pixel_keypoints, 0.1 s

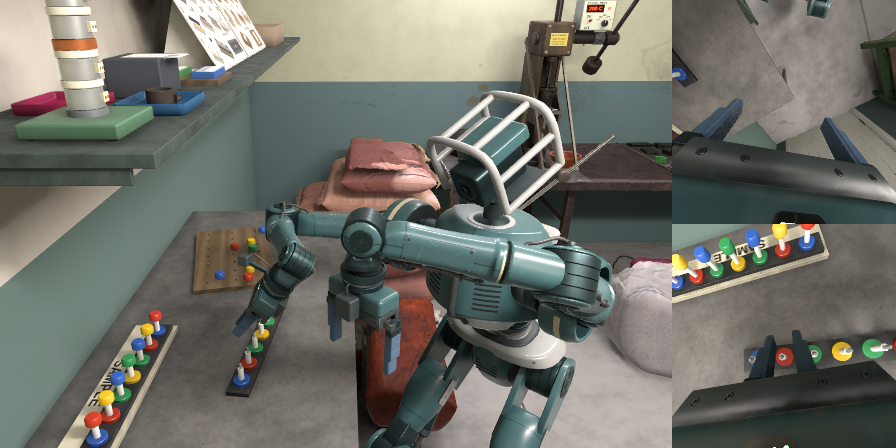R -209 223 1122, -62 71 34, 4 -40 92, 24. L 42 203 841, 0 92 40, 70 28 -66, 110. Base. Camera 752, 0 -92 -40

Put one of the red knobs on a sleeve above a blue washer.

R431580535402643541407626539 L526588500 B500500500
